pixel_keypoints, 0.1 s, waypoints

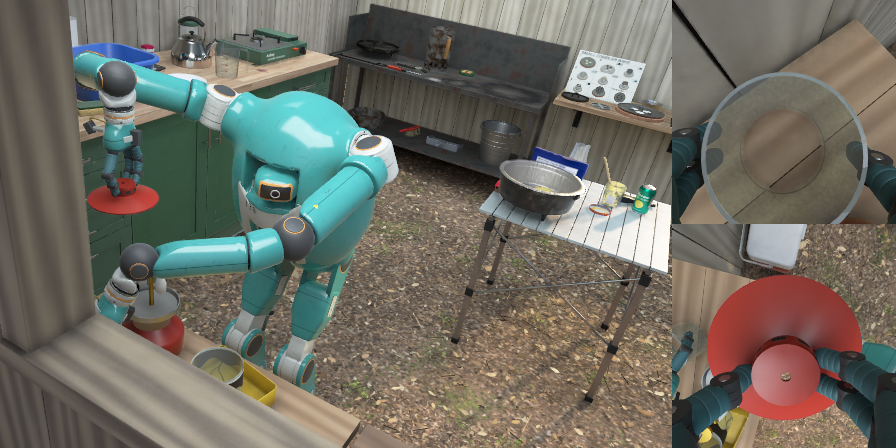R -470 -89 1265, -13 86 49, 21 -46 86, 45, tips 0 -31 145, 12 31 146, -12 31 146. L -501 258 1139, -56 79 24, -35 -49 80, 98, tips 0 58 146, 12 -57 147, -12 -56 147. Base. Camera 912, 13 -87 -48

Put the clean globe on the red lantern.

R285362500282445505293432495t500514497i500489498m500491498 L276624500248667494249719506t500488501i500508501m500509501 B500500500
